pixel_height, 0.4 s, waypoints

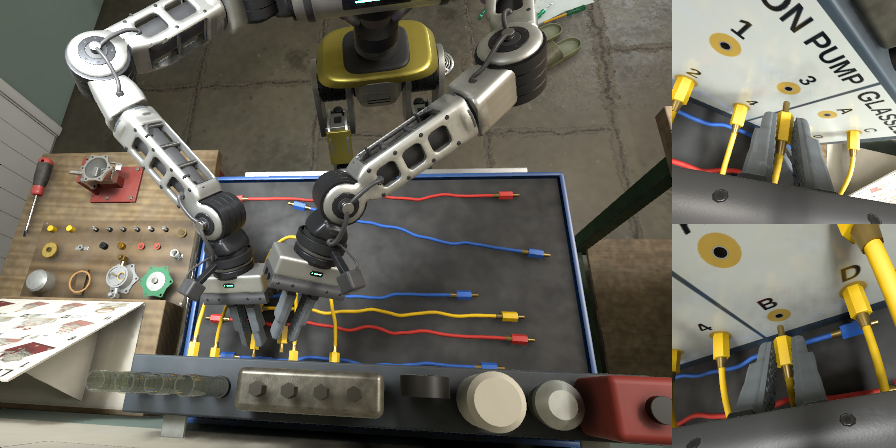R -219 684 88, 10 65 -75, -98 21 5, 15. L -147 606 87, -43 53 -73, -81 -59 5, 15. Base. Camera 748, -11 92 38, 99 12 0

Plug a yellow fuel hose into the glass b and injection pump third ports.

R250348063499500500485 L284345141500499500485 B500500500
